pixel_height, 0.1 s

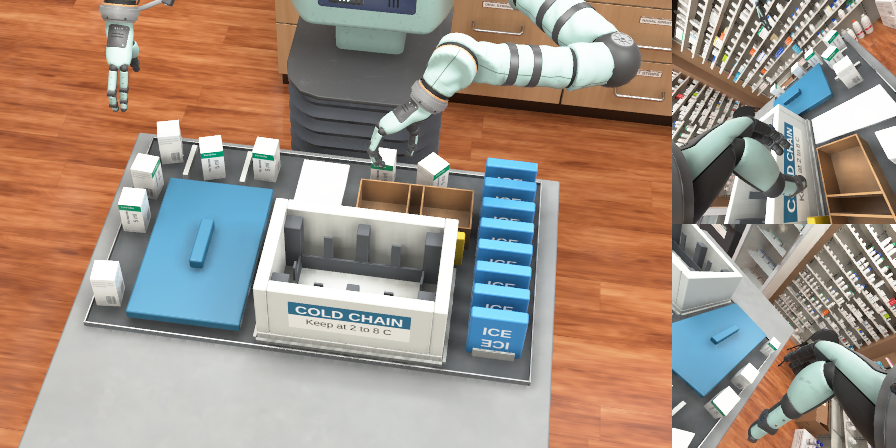R -357 1320 1427, 0 100 0, -15 0 -99, 81, tips 13 -10 103, 18 89 104, 3 90 105. L 101 1387 1326, 1 99 -13, 94 4 35, 40, tips 12 -13 104, 18 -65 105, 4 -66 105. Base. Camera 1579, 0 76 65, 100 0 0

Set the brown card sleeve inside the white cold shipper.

R127085258500500500500 L401163168499518498501t500500500i500500500m500500500 B500500500
